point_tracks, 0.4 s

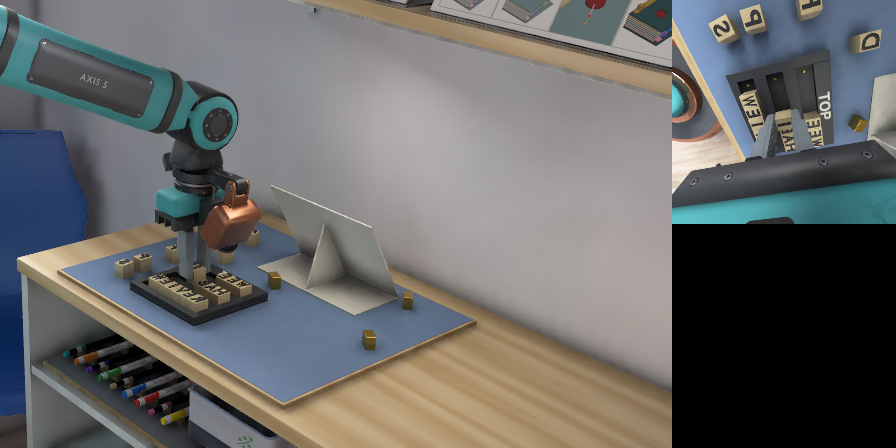R -202 60 1607, -7 93 37, 70 -21 68, 21. Camera 1490, 7 -93 -36
0: (196.3, 186.6, 1.563)
1: (182.7, 268.6, 1.593)
2: (205.0, 261.8, 1.621)

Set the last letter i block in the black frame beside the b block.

0: (196.4, 197.8, 1.567)
1: (188.5, 277.5, 1.605)
2: (199.5, 274.0, 1.618)
